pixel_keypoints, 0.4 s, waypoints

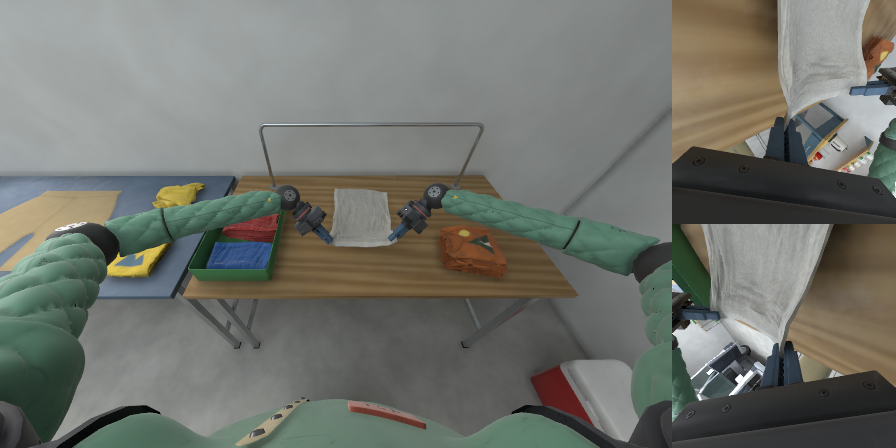R 206 52 814, -66 71 24, 71 48 52, 3. L -26 57 812, 67 70 25, 70 -49 -51, 3. Base. Head 0 46. Camera 730, 0 -69 -73

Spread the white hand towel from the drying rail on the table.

R580507495552538493558544500 L469509496495540493489546500 B500501500
